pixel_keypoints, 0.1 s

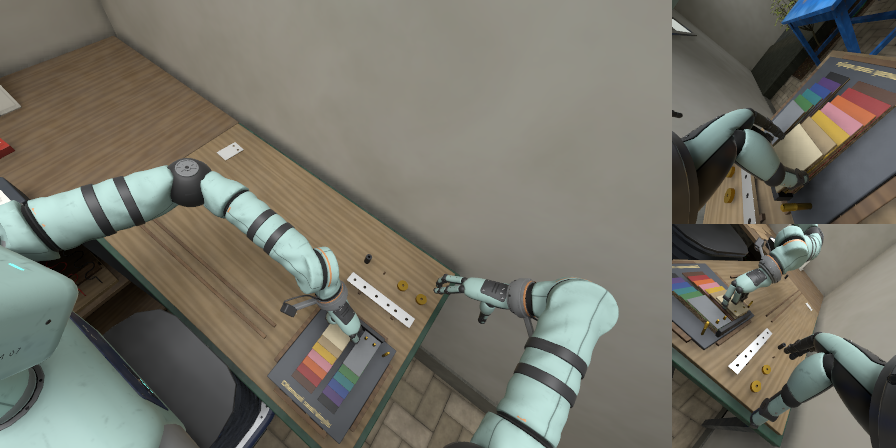R 249 160 611, -11 51 85, -78 -57 24, 81, tips 13 -10 103, 18 89 104, 3 90 105. L 12 236 673, -11 51 85, -79 -57 24, 34, tips 12 -7 105, 12 -70 105, 6 -37 53. Base. Camera 1599, 11 -51 -85

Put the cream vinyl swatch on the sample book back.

R655587500644641500601594500t500500500i500500500m500500500 L512638502497648499511666505t500499500i501501500m500500500 B500500500
